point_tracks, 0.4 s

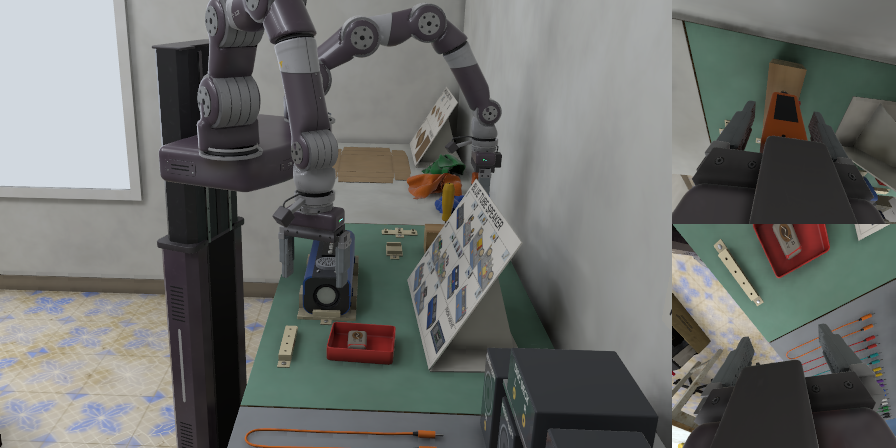R -38 88 1223, -1 94 33, 92 14 -36, 94. L 383 -78 1837, 0 94 33, -6 33 -94, 78. Base. Camera 697, 1 -94 -33
0: (313.5, 208.3, 1.182)
1: (284.6, 267.5, 1.243)
2: (343.3, 278.2, 1.202)
10: (482.6, 149.6, 1.797)
11: (482.0, 199.3, 1.791)
12: (476.8, 188.5, 1.883)
base: (0.000, 0.000, 0.000)

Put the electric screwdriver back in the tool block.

0: (313.5, 208.2, 1.182)
1: (284.5, 267.4, 1.243)
2: (343.2, 278.1, 1.202)
10: (483.2, 121.5, 1.772)
11: (482.5, 171.8, 1.766)
12: (477.3, 162.3, 1.859)
